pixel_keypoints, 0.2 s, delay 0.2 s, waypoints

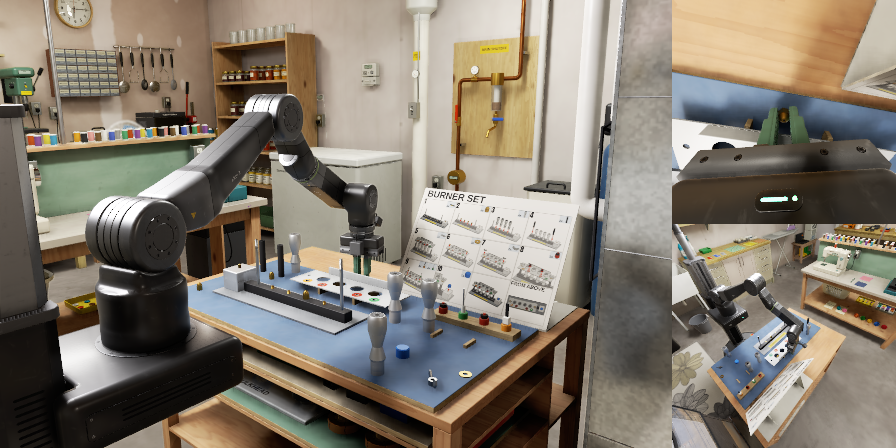R 72 149 1535, 2 98 22, 89 8 -44, 14. Base. Camera 524, -2 -97 -22

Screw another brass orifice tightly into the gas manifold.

R515486478510552478520553480 B500500500
